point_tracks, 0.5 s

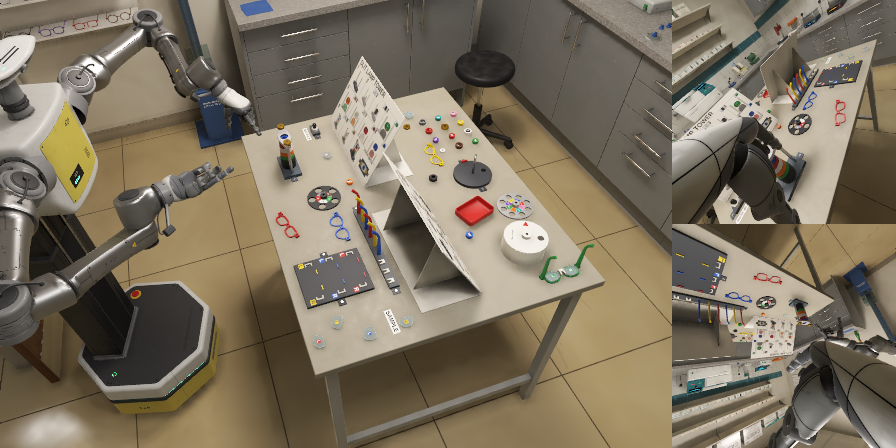R -282 -133 1303, 89 -45 -9, 2 -16 99, 74, tips 9 -10 133, 17 112 134, 7 47 80, -11 43 72. L -321 -325 1786, 7 67 74, -95 -18 25, 73, tips 9 10 133, 17 -111 135, 6 -47 80, -11 -43 71. Base. Camera 1298, -7 -67 -74
0: (181.9, 192.0, 1.313)
1: (218.4, 171.3, 1.256)
2: (227.1, 169.2, 1.349)
3: (0.009, -0.010, 0.133)
4: (0.017, 0.112, 0.134)
5: (0.007, 0.047, 0.080)
6: (-0.011, 0.043, 0.072)
10: (234.7, 99.4, 1.697)
11: (230.0, 127.0, 1.798)
12: (254.2, 130.7, 1.774)
13: (0.009, 0.010, 0.133)
14: (0.017, -0.111, 0.135)
15: (0.006, -0.047, 0.080)
16: (-0.011, -0.043, 0.071)
base: (0.000, 0.000, 0.000)

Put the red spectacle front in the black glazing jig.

0: (200.1, 195.4, 1.311)
1: (233.6, 234.0, 1.319)
2: (248.5, 205.4, 1.368)
5: (0.006, 0.047, 0.080)
6: (-0.010, 0.043, 0.072)
10: (234.7, 99.4, 1.697)
11: (229.9, 127.0, 1.798)
12: (254.2, 130.7, 1.774)
14: (0.017, -0.113, 0.135)
16: (-0.011, -0.043, 0.072)
